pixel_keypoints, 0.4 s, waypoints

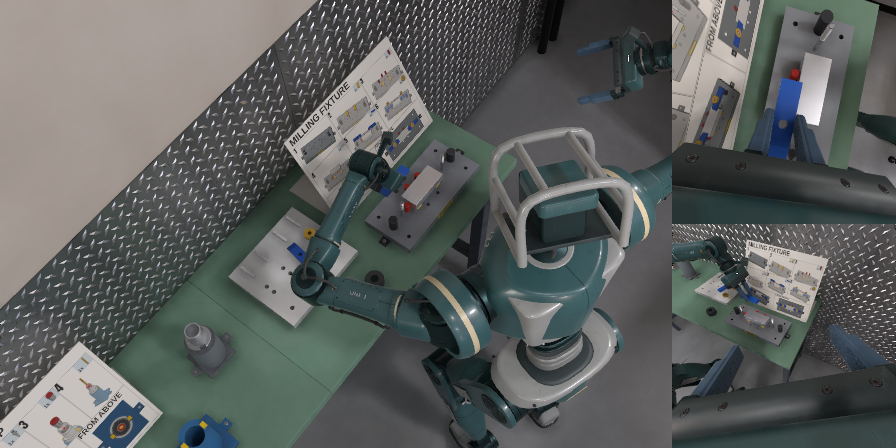R 554 -332 1630, -77 13 63, 7 -96 28, 110. L 147 -114 1874, 38 11 92, 77 51 -39, 26. Base. Camera 1721, -11 -48 -87

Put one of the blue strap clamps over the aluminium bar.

R800257500 L589367510608387510597377508 B500500500
